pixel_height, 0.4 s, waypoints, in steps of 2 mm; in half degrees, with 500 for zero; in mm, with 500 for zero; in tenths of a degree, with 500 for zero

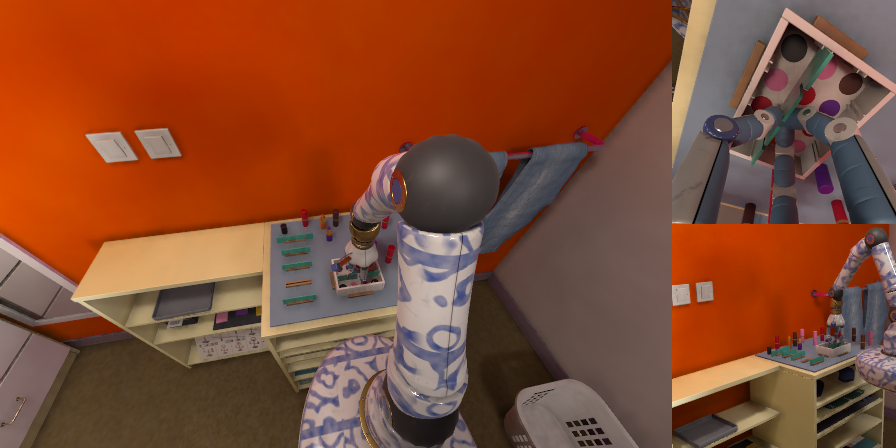R 70 648 406, 0 100 0, -17 0 99, 0, tips 0 -9 146, 5 4 145, -5 4 146. Base. Camera 1551, 0 73 68, 100 0 0

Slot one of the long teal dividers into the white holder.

R358274445500500500531t500525484i472482474m528483474 B500500500
